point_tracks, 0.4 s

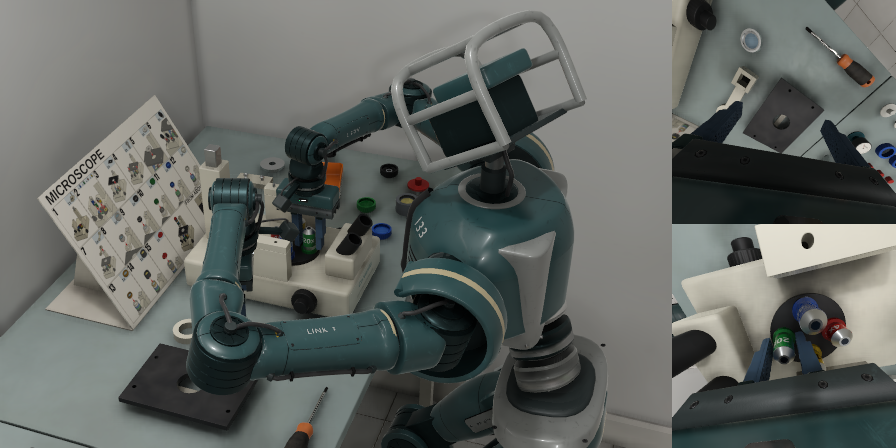R -51 31 1833, 1 83 56, -95 -17 27, 32. L -154 134 1544, 1 83 56, 6 56 -82, 110. Base. Camera 1161, -1 -82 -56
0: (306.6, 186.5, 1.765)
1: (321.3, 241.6, 1.826)
2: (295.7, 236.8, 1.840)
10: (235.7, 245.4, 1.476)
11: (239.4, 331.7, 1.491)
12: (241.5, 280.8, 1.598)
base: (0.000, 0.000, 0.000)

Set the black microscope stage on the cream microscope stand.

0: (306.7, 175.8, 1.751)
1: (321.4, 231.6, 1.811)
2: (295.8, 226.9, 1.826)
10: (232.8, 246.6, 1.471)
11: (244.9, 328.7, 1.494)
12: (230.9, 285.4, 1.584)
